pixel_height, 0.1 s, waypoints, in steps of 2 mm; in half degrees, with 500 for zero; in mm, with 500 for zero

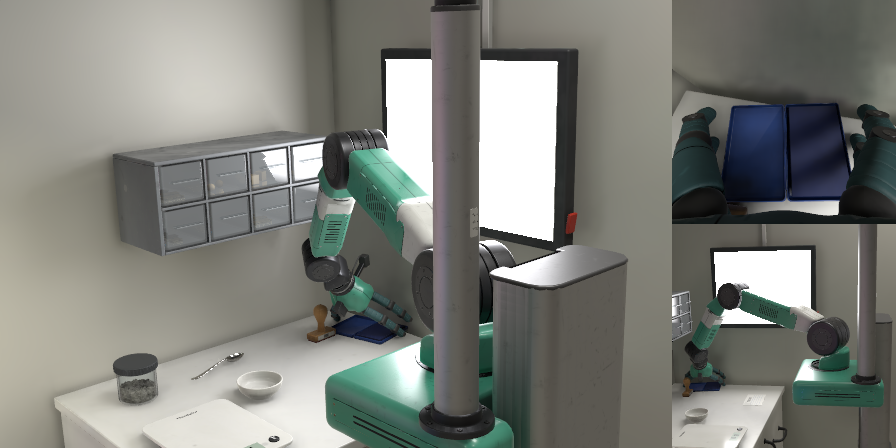R 57 648 1779, 42 73 55, 79 1 -61, 126, tips 18 -82 142, 18 86 139, -18 86 139, -18 -87 139. Camera 1530, -1 23 97, 100 4 0

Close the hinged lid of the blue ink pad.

R371318440500499499500t500509505i500486507m500486507r500515507
